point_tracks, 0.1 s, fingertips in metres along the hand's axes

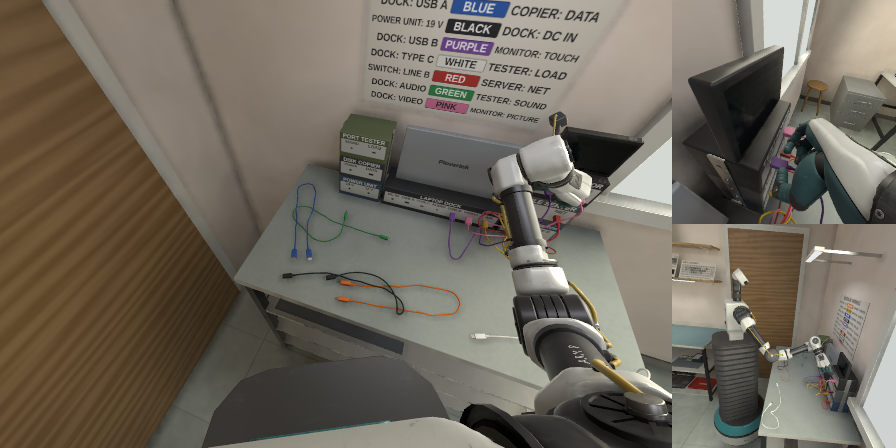R 550 -84 674, 21 17 96, 94 23 -24, 11, tips 16 29 107, 18 66 109, 7 44 65, -10 42 58, -22 41 53. Base. Head -6 51. Camera 1492, 0 -62 -78
0: (582.5, 173.9, 0.559)
1: (542.7, 188.9, 0.678)
2: (556.7, 191.4, 0.671)
3 thumb: (0.016, 0.029, 0.107)
4 index: (0.018, 0.066, 0.109)
5 middle: (0.007, 0.044, 0.065)
6 ring: (-0.010, 0.042, 0.058)
7 little: (-0.022, 0.041, 0.053)
base: (0.000, 0.000, 0.000)
head: (-0.110, 0.886)

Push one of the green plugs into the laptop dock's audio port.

0: (587.7, 171.3, 0.539)
1: (546.7, 187.1, 0.659)
2: (560.2, 189.4, 0.651)
3 thumb: (0.017, 0.029, 0.107)
4 index: (0.018, 0.064, 0.107)
5 middle: (0.007, 0.044, 0.074)
6 ring: (-0.010, 0.040, 0.064)
7 little: (-0.021, 0.039, 0.058)
